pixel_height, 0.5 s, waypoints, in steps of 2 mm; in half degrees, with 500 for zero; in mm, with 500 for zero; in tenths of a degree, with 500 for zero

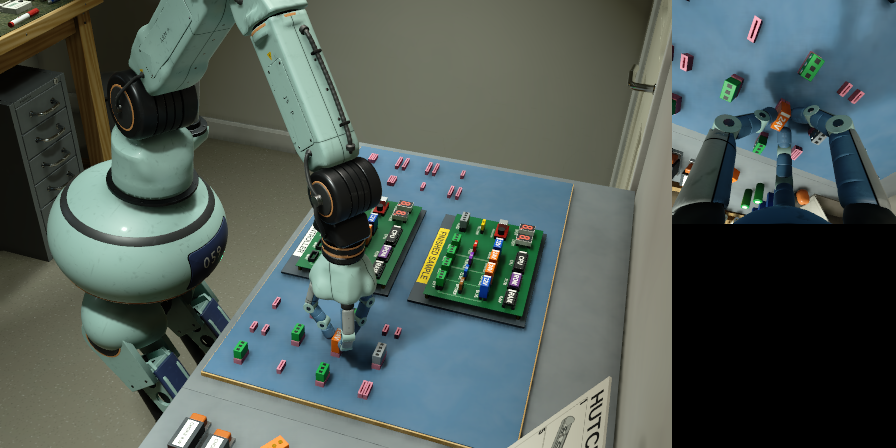R 13 777 851, -1 100 1, 94 1 -35, 19, tips 0 -17 147, 15 9 146, -15 9 147. Base. Camera 1684, 0 56 83, 100 -1 0

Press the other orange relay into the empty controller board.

R341322463500500500518t500537472i459476461m541476460 B500500500
